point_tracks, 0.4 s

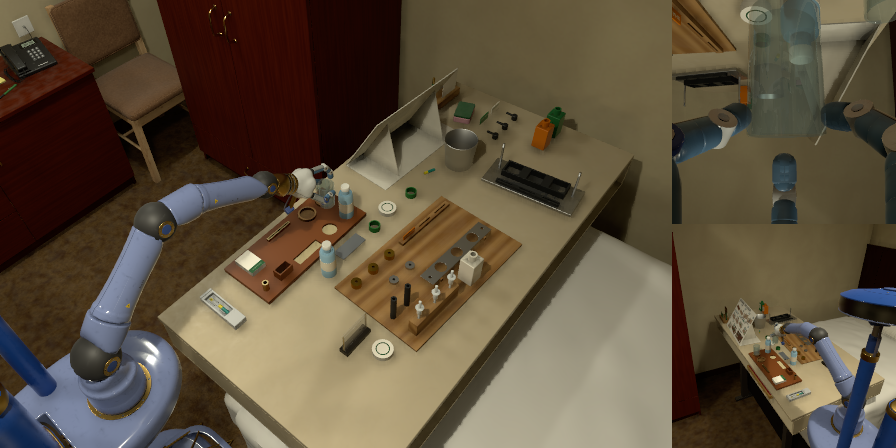R -27 -123 1766, 66 -8 75, -38 -89 24, 45, tips 0 -34 147, 31 19 147, -18 11 143. Base. Camera 2332, -5 -67 -74
0: (297.8, 182.7, 1.676)
1: (330.2, 191.3, 1.758)
2: (322.0, 172.1, 1.774)
3: (0.000, -0.034, 0.147)
4: (0.031, 0.019, 0.147)
5: (-0.018, 0.011, 0.143)
base: (0.000, 0.000, 0.000)

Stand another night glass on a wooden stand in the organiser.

0: (284.8, 186.2, 1.765)
1: (315.4, 192.2, 1.849)
2: (309.4, 177.9, 1.861)
3: (0.000, -0.026, 0.145)
4: (0.020, 0.009, 0.144)
5: (-0.019, 0.011, 0.143)
